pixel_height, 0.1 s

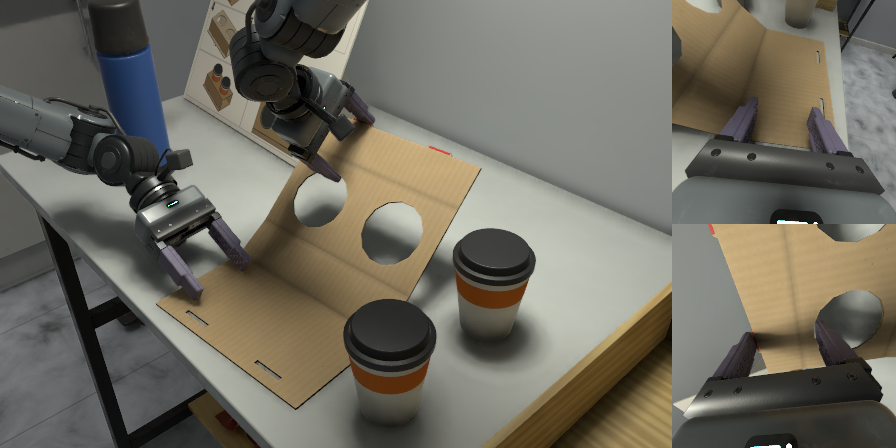R 0 442 845, 45 76 47, -52 65 -55, 83. L -175 558 710, 63 51 -59, -68 0 -73, 70. Base. Camera 579, -2 56 83, 100 3 0

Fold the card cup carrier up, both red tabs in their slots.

R343142141501499498511 L216277012502500502500 B500500500
